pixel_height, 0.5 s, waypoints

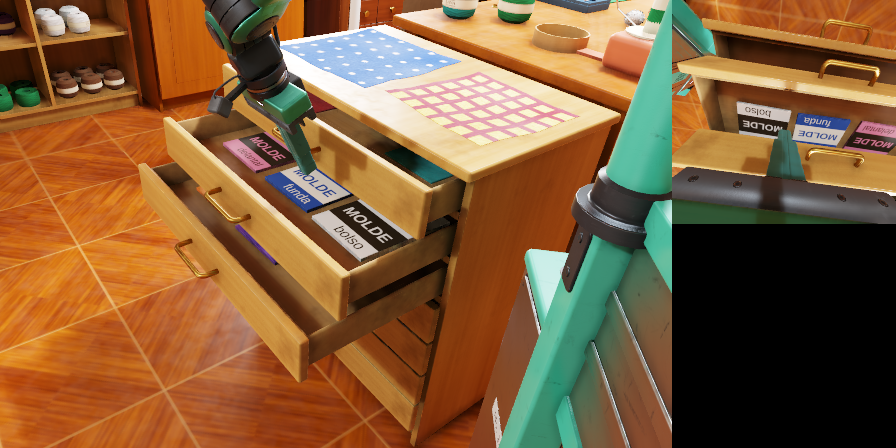R -26 445 810, 34 91 26, -61 0 80, 0. Camera 668, 3 57 82, 100 -5 0

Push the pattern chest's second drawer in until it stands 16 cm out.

R245193204500500500501
